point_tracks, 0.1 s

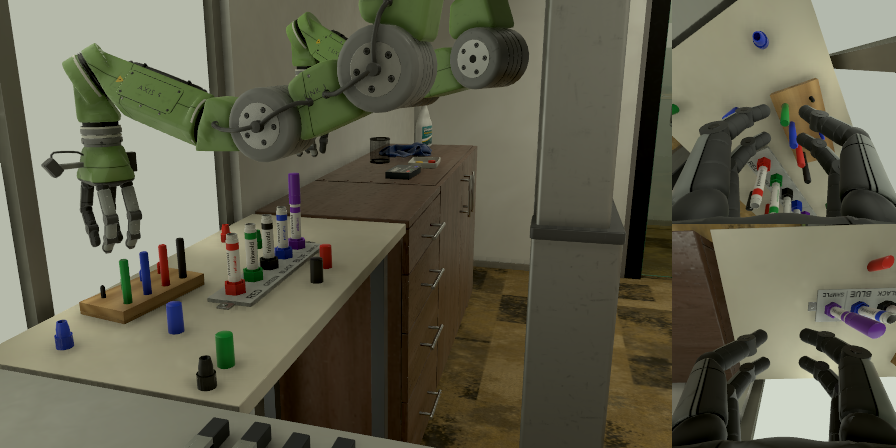R -57 -173 1419, 2 97 25, -33 25 -91, 35, tips 18 -26 147, 18 26 146, -18 26 146, -18 -26 146. L -354 24 980, 2 97 23, -67 -16 73, 31, tips 19 24 147, 18 -23 147, -18 -24 147, -18 24 147. Base. Camera 398, -2 -97 -25
0: (308.3, 94.6, 1.389)
1: (314.4, 146.3, 1.444)
2: (305.7, 149.5, 1.394)
3: (0.018, -0.026, 0.147)
4: (0.018, 0.026, 0.146)
5: (-0.018, 0.026, 0.146)
6: (-0.018, -0.026, 0.146)
10: (103.7, 162.6, 0.953)
11: (105.3, 235.2, 0.999)
12: (118.3, 240.8, 0.961)
13: (0.019, 0.024, 0.147)
14: (0.018, -0.023, 0.147)
15: (-0.018, -0.024, 0.147)
16: (-0.018, 0.024, 0.147)
base: (0.000, 0.000, 0.000)

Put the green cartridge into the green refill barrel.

0: (308.7, 94.6, 1.389)
1: (314.9, 146.2, 1.445)
2: (306.1, 149.5, 1.394)
4: (0.018, 0.026, 0.147)
5: (-0.018, 0.026, 0.147)
6: (-0.018, -0.026, 0.147)
10: (100.6, 171.3, 0.951)
11: (103.4, 242.7, 1.000)
12: (115.6, 249.3, 0.962)
14: (0.018, -0.024, 0.147)
16: (-0.018, 0.024, 0.146)
